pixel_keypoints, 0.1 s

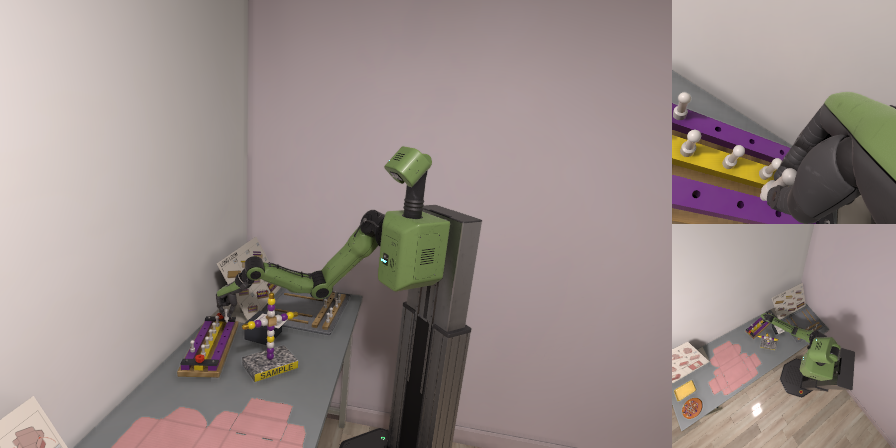R -414 339 1542, -6 96 26, -97 -12 20, 0, tips 15 38 124, 16 57 125, 7 45 63, -11 43 56. Base. Camera 895, 6 -96 -26

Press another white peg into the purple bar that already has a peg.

R390588501393632501388631501t501510496i502490496m500499501r500500500 B501500508
